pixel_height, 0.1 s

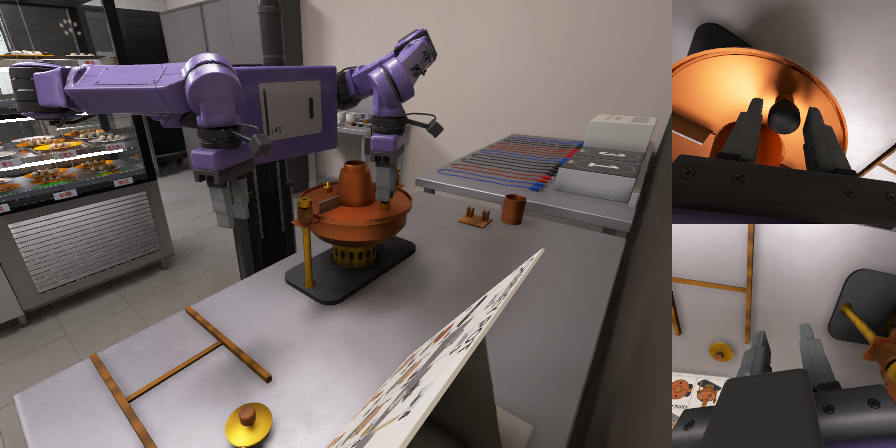R -183 233 554, 0 100 0, 38 0 92, 32. L 102 242 696, 0 100 1, -36 1 -93, 42. Base. Camera 455, -1 41 91, 100 2 0

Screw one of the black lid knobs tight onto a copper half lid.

R232215222 L385190214500431499500 B500500500
